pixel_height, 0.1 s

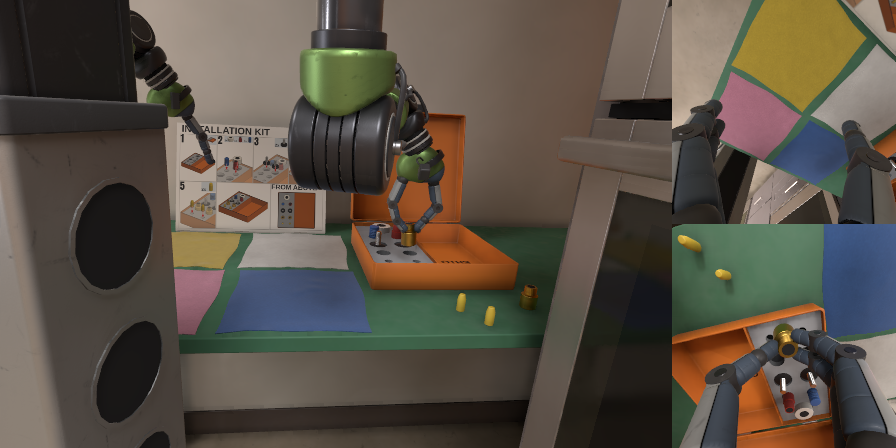R 160 205 742, -4 100 -1, -100 -4 2, 11, tips 0 -13 145, 12 16 146, -12 15 146. L -336 110 828, 0 100 0, 83 0 56, 126, tips 0 75 145, 12 -74 147, -12 -74 147. Base. Camera 343, 1 27 96, 100 -5 0

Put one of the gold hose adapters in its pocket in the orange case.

R396217138501486501489t500510496i500492497m500491497 L173157233 B500500500
